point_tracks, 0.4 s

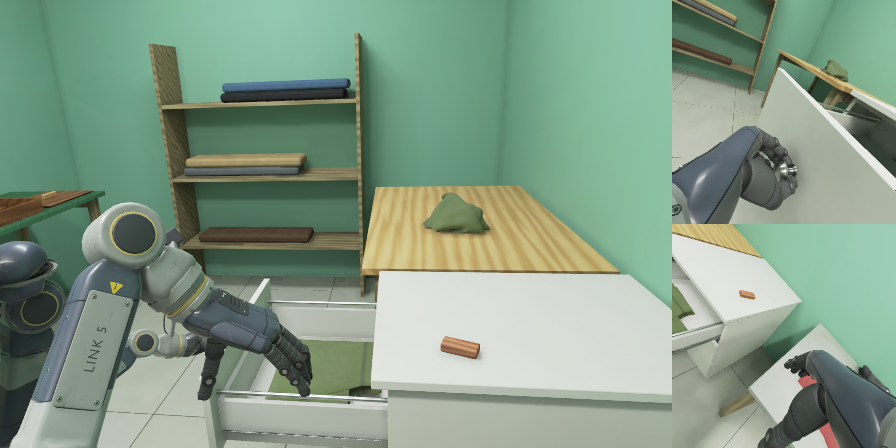R -103 198 559, 4 95 30, 98 -10 18, 96, tips 15 -12 123, 21 106 124, 4 106 125, -13 107 122, -28 104 102. L -267 340 1188, 88 48 4, -12 30 -94, 18, tips 17 -32 123, 21 -62 124, 4 -68 126, -12 -60 122, -28 -61 109. Base. Camera 747, -4 -95 -30
0: (243.1, 294.9, 0.522)
1: (204.4, 389.7, 0.548)
2: (298.8, 374.8, 0.569)
3: (0.015, -0.012, 0.123)
4: (0.021, 0.106, 0.124)
5: (0.004, 0.106, 0.125)
6: (-0.013, 0.107, 0.122)
7: (-0.028, 0.104, 0.102)
10: (194.0, 330.2, 1.183)
11: (231.8, 355.8, 1.170)
12: (236.7, 347.5, 1.206)
13: (0.017, -0.032, 0.123)
14: (0.021, -0.062, 0.124)
15: (0.004, -0.068, 0.126)
16: (-0.012, -0.060, 0.122)
17: (-0.028, -0.061, 0.109)
base: (0.000, 0.000, 0.000)

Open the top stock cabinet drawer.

0: (242.5, 294.8, 0.522)
1: (204.0, 389.7, 0.548)
2: (298.4, 374.7, 0.569)
10: (189.1, 329.4, 1.185)
11: (227.9, 353.1, 1.180)
12: (231.0, 348.0, 1.202)
13: (0.018, -0.057, 0.113)
14: (0.020, -0.047, 0.119)
15: (0.004, -0.057, 0.122)
16: (-0.012, -0.061, 0.122)
17: (-0.027, -0.062, 0.109)
